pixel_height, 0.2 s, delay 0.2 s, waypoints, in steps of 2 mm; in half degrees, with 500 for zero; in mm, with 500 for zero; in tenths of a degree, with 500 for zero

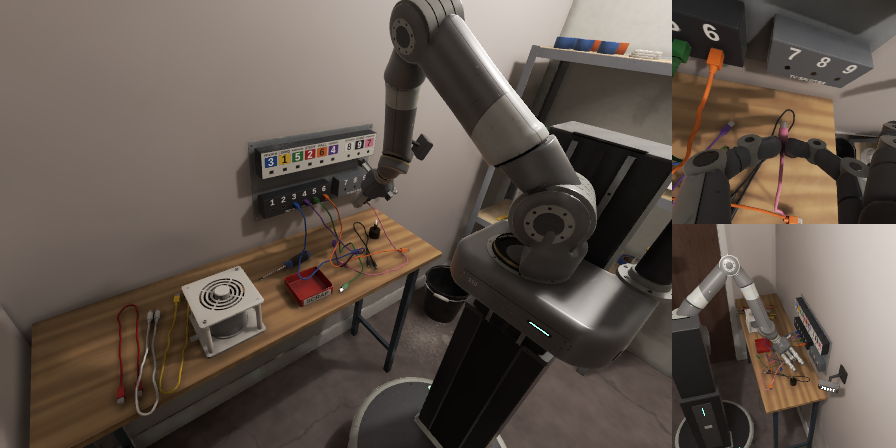R 149 565 1027, -17 82 55, 77 -24 59, 4, tips 0 -16 159, 30 124 158, 0 12 161, -30 121 160. Base. Camera 1562, 4 55 84, 100 -7 0

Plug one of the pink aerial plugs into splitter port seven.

R358195498499498502496t500522485i500502498m500467475r500500500 B500500500
